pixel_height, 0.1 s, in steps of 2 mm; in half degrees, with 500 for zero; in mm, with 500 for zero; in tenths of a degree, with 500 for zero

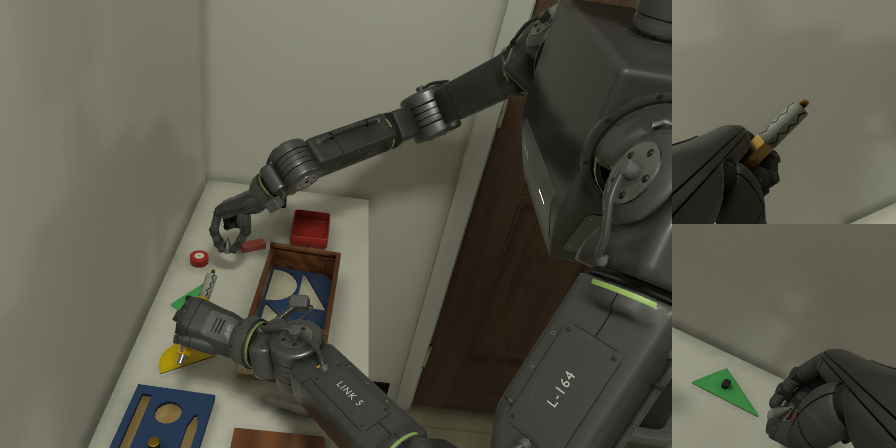R -118 644 811, -6 98 -19, -97 -1 24, 6, tips 12 31 103, 20 50 104, 4 49 105, -9 36 47, -18 36 42. L -141 602 584, -47 69 55, 83 57 0, 17, tips -11 -5 100, 17 -35 53, 4 -35 55, -8 -32 46, -18 -31 47. Base. Camera 1516, 7 57 82, 99 -12 0

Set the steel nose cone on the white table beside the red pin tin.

R229249419519505494494t501512495i499493497m500493497r500499500l500500500 L188319457500500500501t500501500i500499499m500499499r500499501l500497497 B500500500
